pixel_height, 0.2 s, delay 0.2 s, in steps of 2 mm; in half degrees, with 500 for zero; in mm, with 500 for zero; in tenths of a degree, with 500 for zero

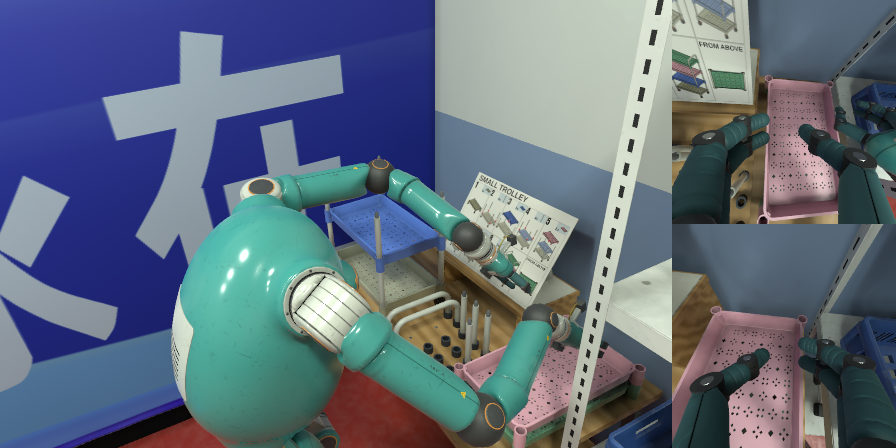R 535 873 887, 69 65 33, 51 -11 -85, 31, tips 0 -25 145, 12 24 147, -12 24 147. L 403 779 1015, 63 77 14, 36 -13 -92, 32, tips 0 25 146, 12 -24 147, -12 -24 147. Base. Camera 1660, -5 48 88, 99 10 0

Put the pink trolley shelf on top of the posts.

R596348392500508501499t500500500i500500500m500500500 L510306402532494497501t500500500i500500500m500500500 B500500500
